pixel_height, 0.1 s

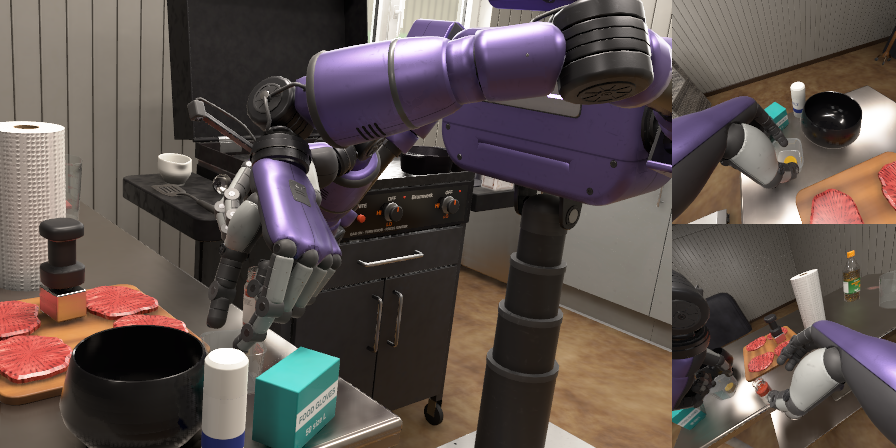R -91 374 1234, -3 58 -82, -100 0 3, 66, tips 26 36 218, 42 128 219, 11 128 219, -17 70 116, -37 69 104. L -108 421 941, -37 91 -18, -60 -9 79, 26, tips 26 -45 218, 27 -119 220, 11 -77 119, -17 -71 108, -38 -70 96. Camera 462, 2 27 96, 100 -8 0

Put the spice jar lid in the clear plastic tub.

R265233088500500500501t500500500i500500500m500500500r500500499l500500499 L232322044500500500499t500500500i500500500m500500504r500500504l501501507
